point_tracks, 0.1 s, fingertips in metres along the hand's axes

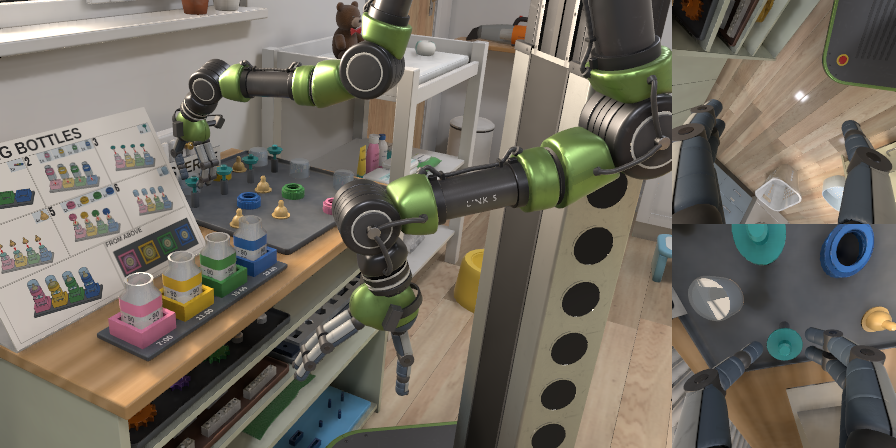R -317 -106 1450, -4 91 41, 79 28 -54, 46, tips 0 -32 145, 12 31 146, -12 31 146. L 24 204 873, -34 87 34, 92 25 29, 126, tips 0 75 145, 12 -74 147, -12 -74 147. Base. Camera 592, 5 -91 -41
0: (190.4, 123.4, 1.400)
1: (183.2, 172.1, 1.468)
2: (203.1, 179.4, 1.432)
3 thumb: (0.000, -0.032, 0.145)
4 index: (0.012, 0.031, 0.146)
5 middle: (-0.012, 0.031, 0.146)
10: (385.7, 300.4, 0.832)
11: (401.2, 384.4, 0.894)
12: (301.7, 364.5, 0.852)
13 thumb: (0.000, 0.075, 0.145)
14 index: (0.012, -0.074, 0.147)
15 middle: (-0.012, -0.074, 0.147)
base: (0.000, 0.000, 0.000)

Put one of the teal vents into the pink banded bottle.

0: (190.5, 125.1, 1.402)
1: (184.5, 174.0, 1.467)
2: (201.9, 180.5, 1.436)
3 thumb: (0.000, -0.028, 0.145)
4 index: (0.012, 0.026, 0.146)
5 middle: (-0.012, 0.026, 0.146)
10: (385.9, 300.4, 0.832)
11: (401.3, 384.5, 0.894)
12: (301.8, 364.6, 0.852)
